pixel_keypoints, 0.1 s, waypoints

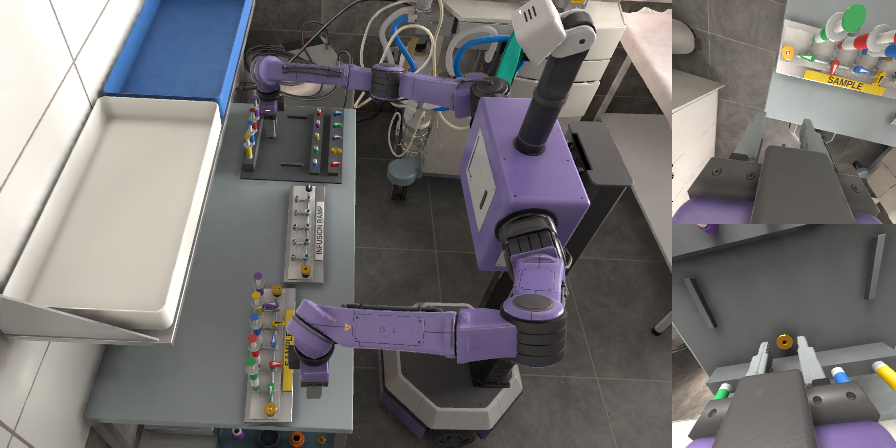R -200 -297 1667, -4 63 78, -3 77 -63, 38. L -43 297 1041, -4 63 78, -5 -78 63, 50. Camera 1159, 4 -63 -78

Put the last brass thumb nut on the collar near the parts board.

R433315507436352507434371507 L478687501
